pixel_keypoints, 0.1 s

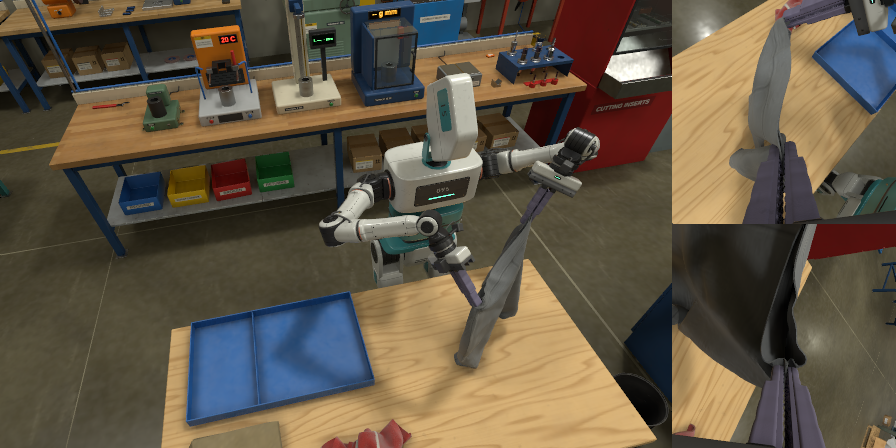R 389 216 1153, 52 85 12, 38 -11 -92, 3. L 569 -11 1229, -36 83 43, -88 -46 14, 4. Base. Camera 1386, -4 -71 -70

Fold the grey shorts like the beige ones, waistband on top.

R612552486629606489636606482 L704433499677482500686490498 B500500500
